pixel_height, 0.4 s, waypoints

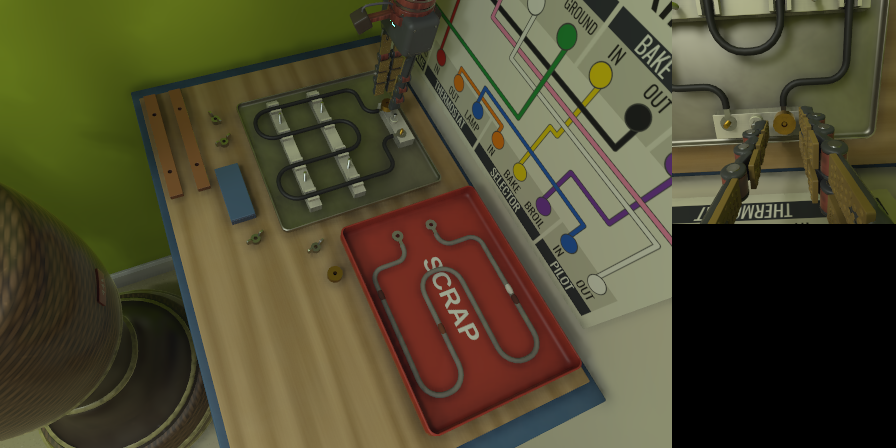R 138 570 556, 0 100 0, -36 0 93, 30. Camera 651, 6 89 44, 100 -7 0

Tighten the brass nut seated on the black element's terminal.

R389092078499396500500
